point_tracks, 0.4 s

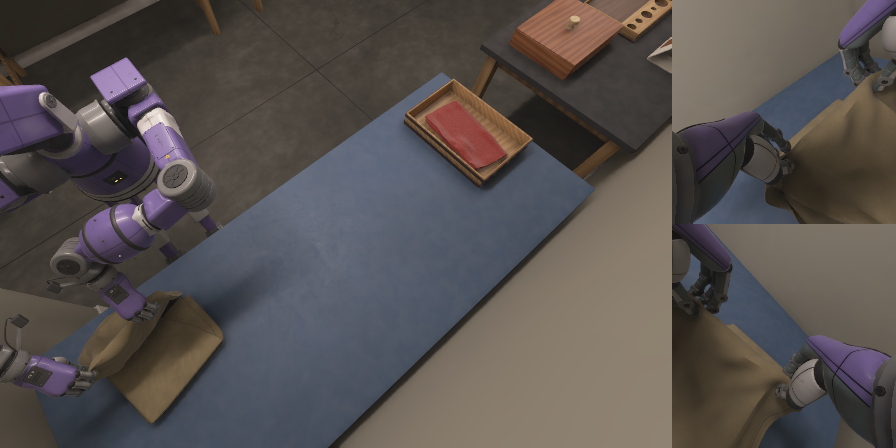R -611 364 815, 3 39 92, 90 40 -20, 0, tips 17 44 122, 18 61 125, 4 58 125, -12 55 122. L -502 226 869, 3 39 92, -70 -65 29, 0, tips 20 -44 122, 26 -60 126, 4 -59 125, -12 -53 121. Base. Camera 1059, -3 -38 -92
0: (45.9, 372.4, 0.705)
1: (83.6, 369.0, 0.817)
2: (89.8, 373.0, 0.813)
3: (0.017, 0.044, 0.122)
4: (0.018, 0.061, 0.125)
5: (0.004, 0.058, 0.125)
6: (-0.012, 0.055, 0.122)
10: (114.2, 301.3, 0.758)
11: (141.6, 306.2, 0.872)
12: (145.7, 311.7, 0.866)
13: (0.020, -0.044, 0.122)
14: (0.026, -0.060, 0.126)
15: (0.004, -0.059, 0.125)
16: (-0.012, -0.053, 0.121)
base: (0.000, 0.000, 0.000)

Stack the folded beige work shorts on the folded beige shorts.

0: (64.6, 383.0, 0.711)
1: (97.3, 377.0, 0.824)
2: (103.6, 380.9, 0.821)
3: (0.020, 0.073, 0.105)
4: (0.020, 0.039, 0.116)
5: (0.004, 0.048, 0.120)
10: (130.4, 312.2, 0.765)
11: (154.0, 314.0, 0.880)
12: (158.3, 319.6, 0.875)
13: (0.020, -0.072, 0.105)
14: (0.020, -0.038, 0.115)
15: (0.005, -0.046, 0.119)
